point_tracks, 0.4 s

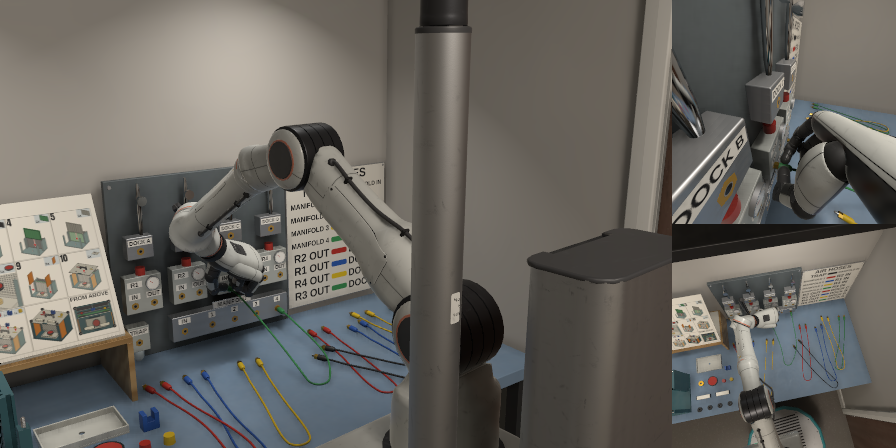R -258 159 1637, -27 72 63, 84 -14 52, 0, tips 23 53 154, 27 79 157, 9 64 89, -15 61 79, -31 59 72. Base. Camera 689, -1 -97 -25
0: (236.3, 254.8, 1.560)
1: (223.5, 290.4, 1.631)
2: (231.2, 288.8, 1.642)
3: (0.023, 0.053, 0.154)
4: (0.027, 0.079, 0.157)
5: (0.009, 0.064, 0.089)
6: (-0.015, 0.061, 0.079)
7: (-0.031, 0.059, 0.072)
base: (0.000, 0.000, 0.000)

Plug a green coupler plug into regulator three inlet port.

0: (236.3, 254.7, 1.559)
1: (223.2, 290.3, 1.630)
2: (231.1, 288.7, 1.640)
3: (0.028, 0.071, 0.145)
4: (0.030, 0.060, 0.145)
5: (0.009, 0.065, 0.088)
6: (-0.014, 0.061, 0.079)
7: (-0.030, 0.059, 0.072)
